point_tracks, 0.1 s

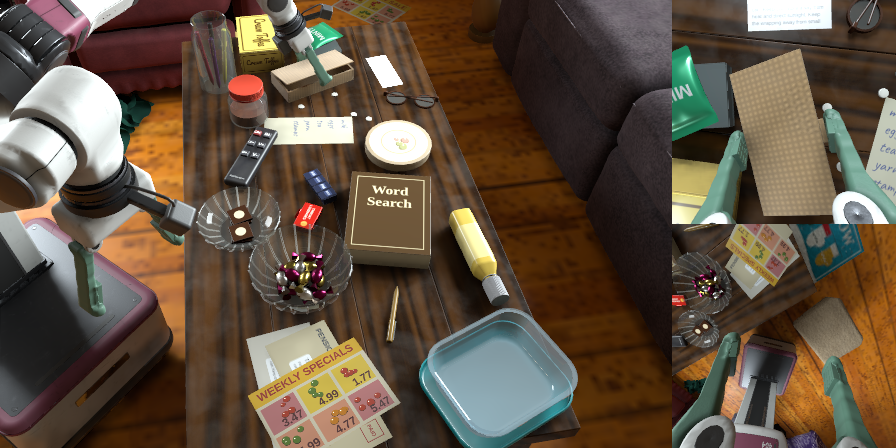R -221 46 671, 0 65 76, -58 62 -53, 100. L -51 -354 1400, 36 50 79, 50 61 -61, 92. Camera 1350, 0 -65 -76
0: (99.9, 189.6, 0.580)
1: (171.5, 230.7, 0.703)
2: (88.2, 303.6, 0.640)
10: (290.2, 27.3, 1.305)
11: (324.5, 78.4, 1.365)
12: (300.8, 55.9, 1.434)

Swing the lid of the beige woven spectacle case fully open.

0: (99.6, 190.1, 0.579)
1: (171.3, 231.2, 0.703)
2: (87.8, 304.0, 0.639)
10: (290.7, 27.6, 1.305)
11: (325.9, 79.5, 1.363)
12: (300.3, 55.4, 1.436)
